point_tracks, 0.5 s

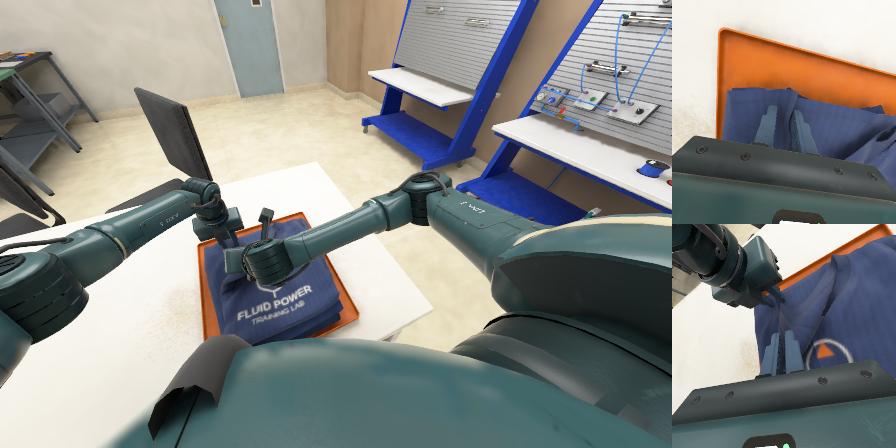R -215 75 538, -53 7 85, 85 -6 53, 6. L -314 58 666, -6 61 79, 90 -31 31, 21. Base. Camera 581, 0 -69 -72
0: (257.2, 257.3, 0.437)
1: (239.7, 254.8, 0.531)
2: (251.2, 253.4, 0.545)
10: (214.9, 217.1, 0.571)
11: (236.6, 240.1, 0.672)
12: (222.1, 244.8, 0.659)
base: (0.000, 0.000, 0.000)

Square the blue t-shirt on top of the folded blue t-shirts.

0: (257.1, 257.3, 0.436)
1: (239.8, 254.8, 0.531)
2: (251.1, 253.4, 0.545)
10: (218.4, 217.4, 0.574)
11: (238.0, 240.6, 0.674)
12: (227.5, 244.1, 0.665)
